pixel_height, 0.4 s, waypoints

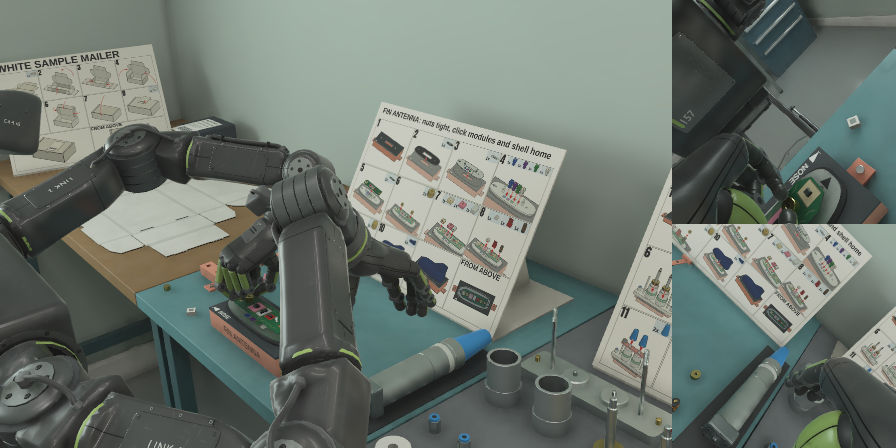R 16 489 824, 0 100 1, 69 -1 73, 96, tips 15 -12 123, 21 106 124, 4 106 125, -13 107 122, -28 104 102. L -171 584 1071, -3 100 -2, 92 3 39, 3, tips 18 -33 107, 18 -57 109, 6 -45 63, -10 -43 56, -22 -42 51. Base. Camera 641, -2 40 92, 100 6 0

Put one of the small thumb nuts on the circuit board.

R373322152t500500500 L249300056503413502506t500504500i499493499m500501505r500500503l500500503 B500500500
